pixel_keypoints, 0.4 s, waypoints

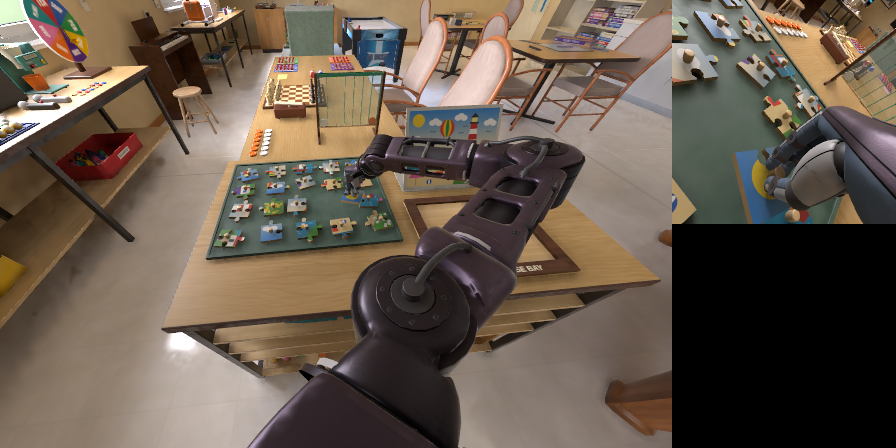R 50 -98 678, 1 67 74, -43 -67 61, 5, tips 13 28 104, 20 44 106, 5 47 105, -8 35 51, -18 34 47. Base. Head -60 48. Camera 510, 0 -67 -74

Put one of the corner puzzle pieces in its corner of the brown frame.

R542401478536456484536452477t501504500i499498499m500497500r500500500l500500500 B500500500
